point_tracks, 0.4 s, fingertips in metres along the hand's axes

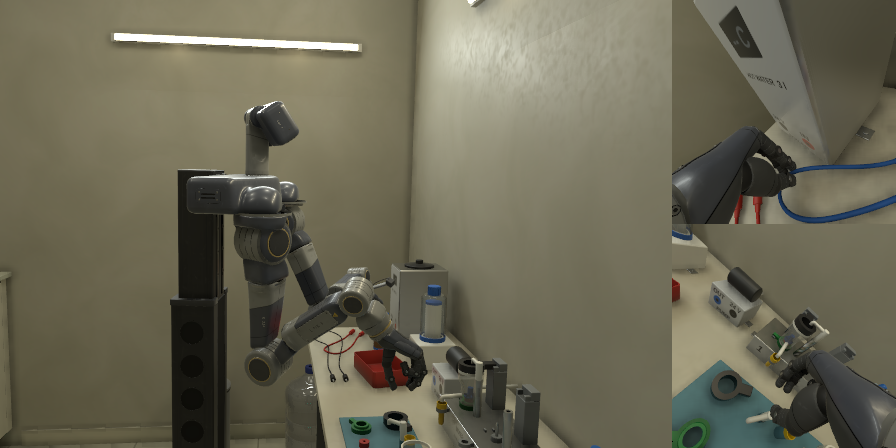R 148 358 1230, -2 99 10, 98 -1 21, 23, tips 15 28 124, 24 66 126, 7 66 125, -10 40 66, -21 40 59. L 163 373 2005, 19 98 4, -29 9 -95, 1, tips 16 -37 126, 25 -53 126, 8 -52 127, -10 -41 57, -21 -40 52. Base. Camera 622, 2 -99 -10
0: (402.6, 330.6, 1.218)
1: (391.9, 383.4, 1.225)
2: (410.3, 382.1, 1.234)
3 thumb: (0.015, 0.028, 0.124)
4 index: (0.024, 0.066, 0.126)
5 middle: (0.007, 0.066, 0.125)
6 ring: (-0.010, 0.040, 0.066)
7 little: (-0.021, 0.040, 0.059)
10: (373.5, 293.1, 2.000)
11: (378.9, 325.9, 1.995)
12: (380.0, 324.4, 2.015)
13 thumb: (0.016, -0.037, 0.126)
14 index: (0.025, -0.053, 0.126)
15 middle: (0.008, -0.052, 0.127)
16 ring: (-0.010, -0.041, 0.057)
17 little: (-0.021, -0.040, 0.052)
base: (0.000, 0.000, 0.000)

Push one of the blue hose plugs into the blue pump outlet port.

0: (402.7, 330.8, 1.218)
1: (392.1, 383.6, 1.225)
2: (410.3, 382.3, 1.234)
5 middle: (0.007, 0.065, 0.125)
10: (369.1, 292.4, 2.014)
11: (374.3, 325.1, 2.008)
12: (375.6, 323.7, 2.027)
13 thumb: (0.016, -0.056, 0.120)
14 index: (0.022, -0.043, 0.123)
15 middle: (0.006, -0.044, 0.123)
16 ring: (-0.011, -0.042, 0.056)
17 little: (-0.021, -0.041, 0.051)
